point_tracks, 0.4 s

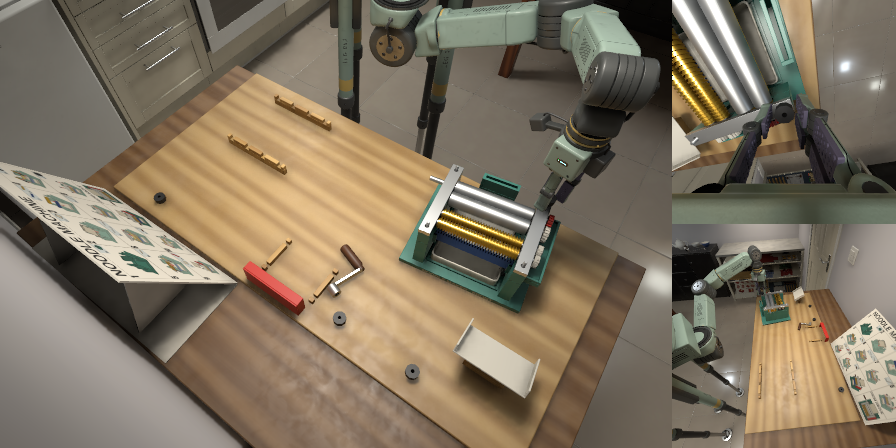R 378 -50 782, 4 55 84, 76 -56 33, 30. Base. Camera 795, -3 -55 -83
0: (577.5, 147.5, 0.681)
1: (540.6, 202.1, 0.773)
2: (557.6, 186.9, 0.790)
base: (0.000, 0.000, 0.000)

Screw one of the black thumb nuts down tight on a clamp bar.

0: (578.6, 147.7, 0.681)
1: (554.9, 205.9, 0.767)
2: (544.6, 183.3, 0.795)
